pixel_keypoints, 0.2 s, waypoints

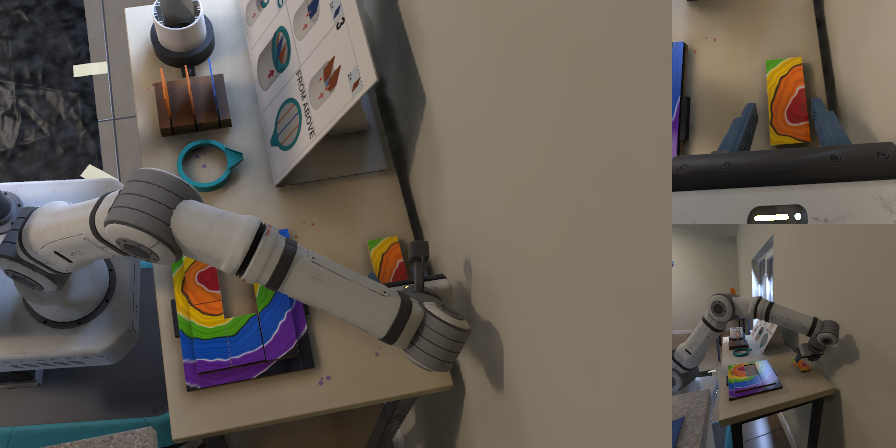R 89 81 1165, -15 -26 95, 98 -16 11, 56. Camera 1138, 4 -43 -90

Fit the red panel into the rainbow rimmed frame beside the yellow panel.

R576620504
